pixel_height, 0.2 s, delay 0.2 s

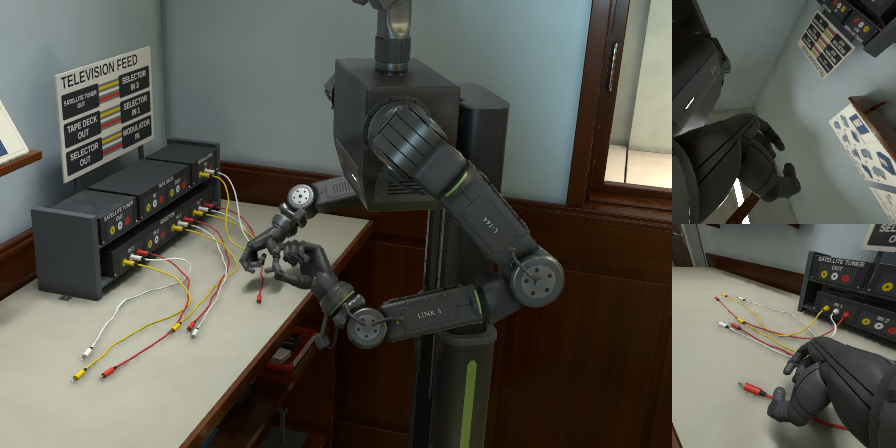R -149 844 1867, 1 84 -54, -100 0 -3, 10, tips 14 23 90, 14 56 92, 5 37 62, -8 34 55, -18 32 50. L -90 601 1403, -89 -41 -21, 2 43 -90, 11, tips 14 -23 91, 14 -56 92, 6 -37 63, -8 -34 56, -18 -33 50. Base. Camera 892, 1 36 93, 100 -3 0

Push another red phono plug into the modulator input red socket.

R258276043500500500501i500500500m500500500r500500499l500500500 L272256291500500500500t500501500i500500500m500500500r500500499l501500499
